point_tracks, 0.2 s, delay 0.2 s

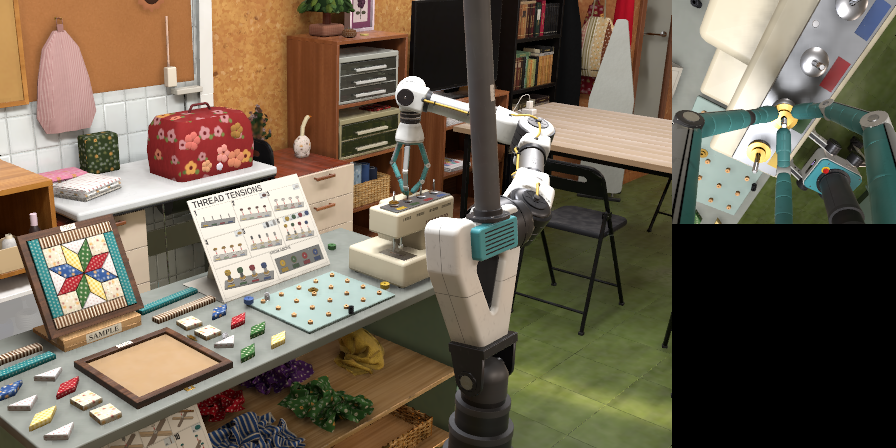R 210 -98 2448, -1 95 32, 72 23 -66, 16, tips 0 -13 198, 14 7 198, -13 7 199. Base. Camera 1717, 1 -95 -32
0: (408.3, 149.3, 2.410)
1: (402.0, 188.1, 2.460)
2: (411.7, 190.6, 2.436)
3: (0.000, -0.013, 0.198)
4: (0.014, 0.007, 0.198)
5: (-0.013, 0.007, 0.199)
base: (0.000, 0.000, 0.000)

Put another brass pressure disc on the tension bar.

0: (408.0, 154.0, 2.415)
1: (403.8, 193.1, 2.460)
2: (409.4, 194.6, 2.446)
3: (0.000, -0.006, 0.196)
4: (0.003, 0.001, 0.194)
5: (-0.001, 0.000, 0.194)
